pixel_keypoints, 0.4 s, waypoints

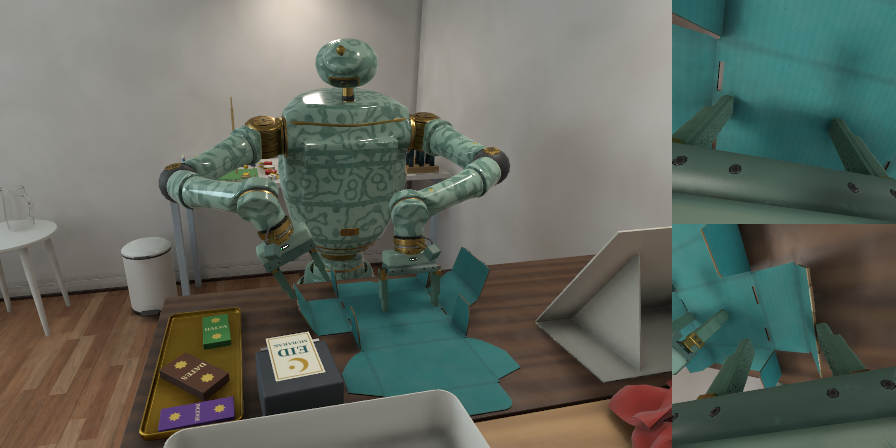R -59 125 924, 43 82 38, -88 48 -3, 70. L 165 177 984, 4 99 16, -98 7 -19, 106. Base. Camera 518, 0 -94 -34

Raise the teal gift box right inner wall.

R443534505478599508439618500 L572548505543630506600620507 B500500500
